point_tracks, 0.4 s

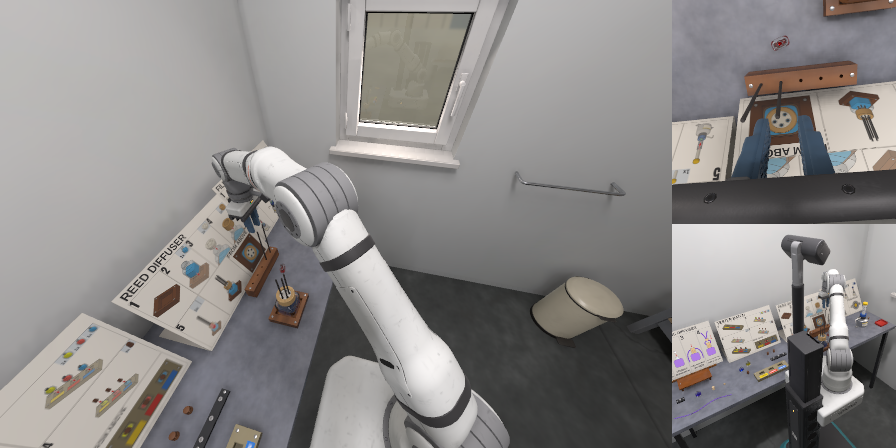R -268 6 732, 1 70 71, -25 69 -68, 24. Base. Camera 766, 0 -70 -71
0: (241.7, 195.7, 0.646)
1: (256.1, 220.2, 0.746)
2: (249.4, 229.5, 0.717)
base: (0.000, 0.000, 0.000)

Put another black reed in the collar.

0: (241.6, 195.8, 0.657)
1: (255.8, 219.8, 0.757)
2: (249.2, 229.0, 0.727)
